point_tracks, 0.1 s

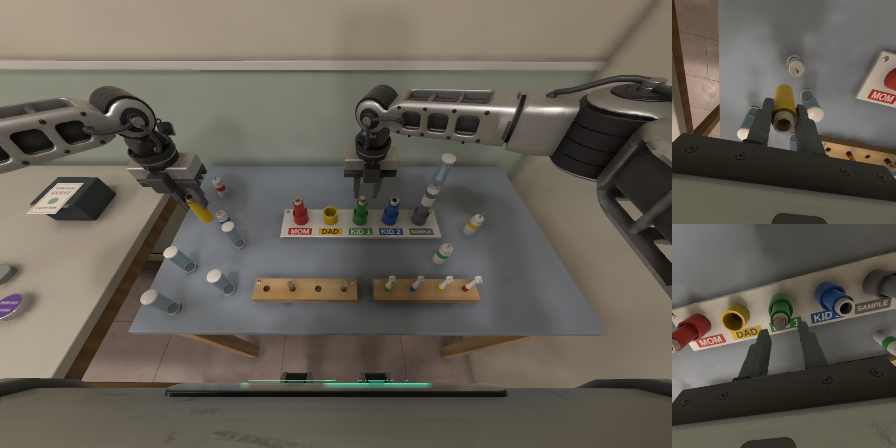R 73 -77 556, 1 57 82, 100 0 -1, 34. L -322 -49 511, 0 57 82, 100 0 0, 26. Base. Head 0 54. Camera 536, 0 -58 -81
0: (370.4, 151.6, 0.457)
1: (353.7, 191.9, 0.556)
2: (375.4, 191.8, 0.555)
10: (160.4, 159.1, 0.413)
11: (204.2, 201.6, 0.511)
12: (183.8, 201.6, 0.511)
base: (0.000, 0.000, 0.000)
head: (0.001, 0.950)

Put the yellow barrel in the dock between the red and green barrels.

0: (384.5, 153.0, 0.438)
1: (364.7, 194.7, 0.537)
2: (387.2, 194.6, 0.536)
10: (178.5, 146.7, 0.398)
11: (218.3, 193.1, 0.496)
12: (200.8, 193.1, 0.496)
